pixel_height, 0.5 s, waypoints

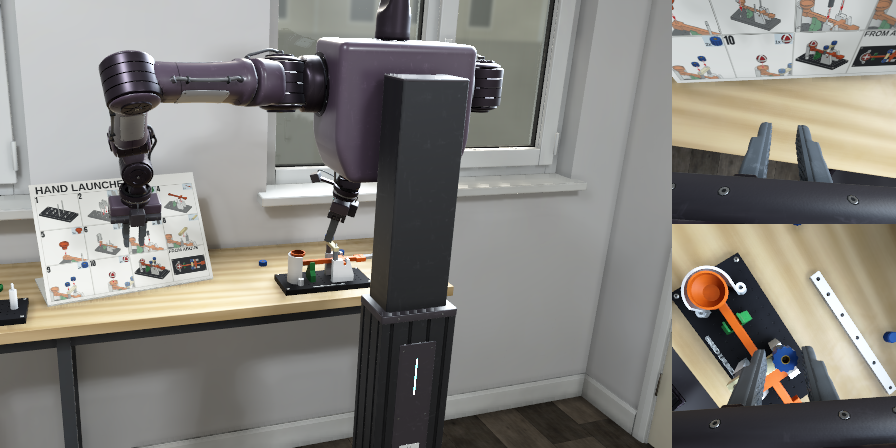R 13 576 1749, -25 95 20, 14 -17 98, 33. L -450 537 1512, -15 93 34, 91 0 41, 23. Base. Camera 709, 1 30 95, 100 -5 0

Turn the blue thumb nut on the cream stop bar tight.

R329233132509396470500 L133240172 B500500500
